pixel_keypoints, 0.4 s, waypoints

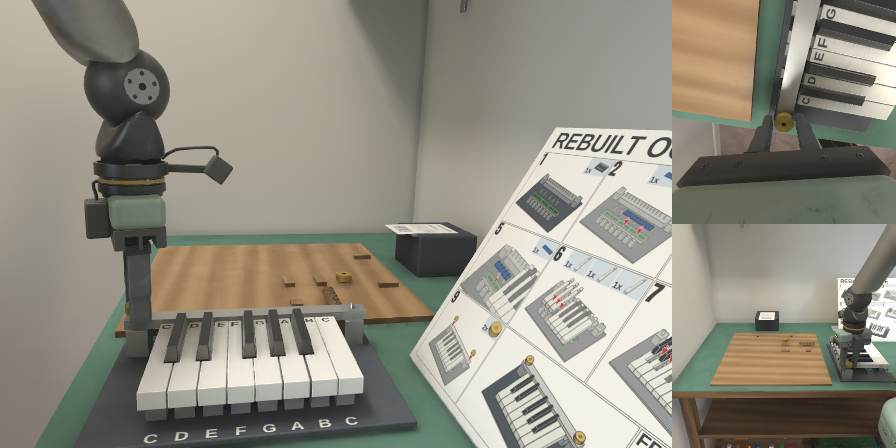R -212 85 517, -4 98 20, 46 20 -86, 31. Base. Camera 262, 4 -98 -21

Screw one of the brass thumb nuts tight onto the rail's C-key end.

R297451499281613467324621534
